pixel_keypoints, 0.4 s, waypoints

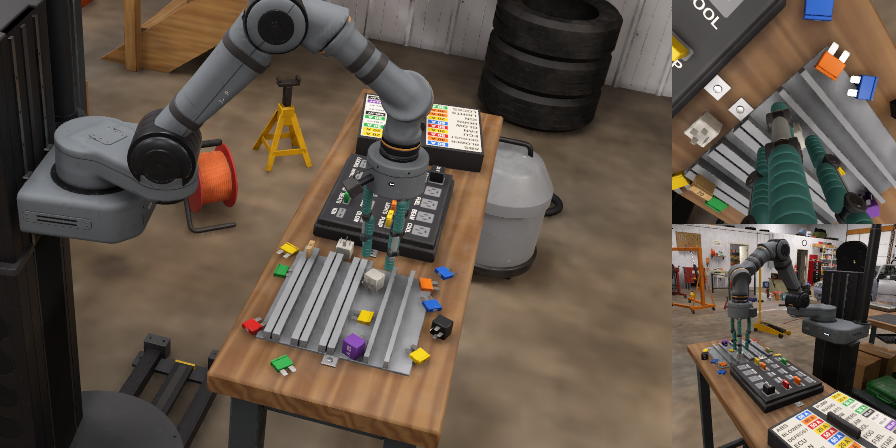R 83 49 1509, -9 83 56, 97 20 -13, 43. Base. Camera 927, 11 -83 -55

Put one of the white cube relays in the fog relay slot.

R555464499528545497563556499 B500500500
